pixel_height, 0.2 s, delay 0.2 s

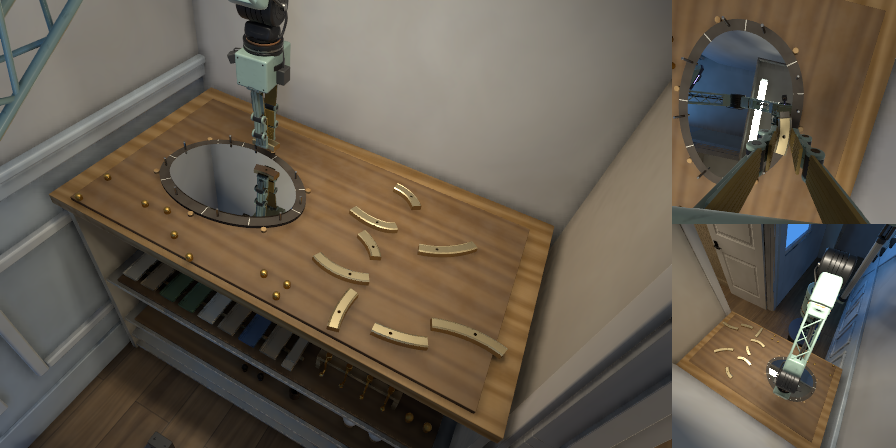R -111 717 964, 1 100 -1, 39 0 92, 26. Base. Camera 817, 8 73 68, 99 -10 0

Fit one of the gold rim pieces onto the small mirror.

R236123095501468501490 B500500500
